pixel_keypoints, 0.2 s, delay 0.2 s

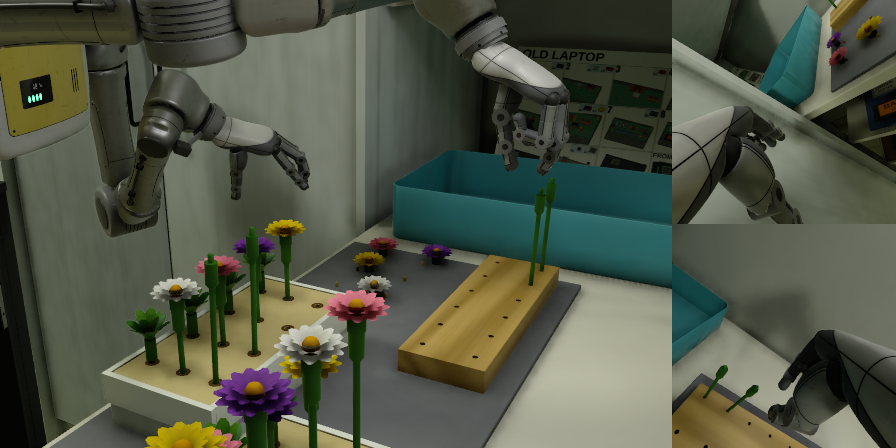R 238 -78 932, 0 94 34, 86 17 -47, 11, tips 15 32 135, 17 70 136, 7 47 80, -11 43 71. L -119 -63 1327, 19 75 63, -97 22 3, 104, tips 9 10 133, 25 -112 135, 6 -113 135, -11 -113 131. Base. Camera 459, -1 -94 -34

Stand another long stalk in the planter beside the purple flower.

R713278522693417521717422522t500500500i499499500m500500500r500500500 L415362500 B500500500
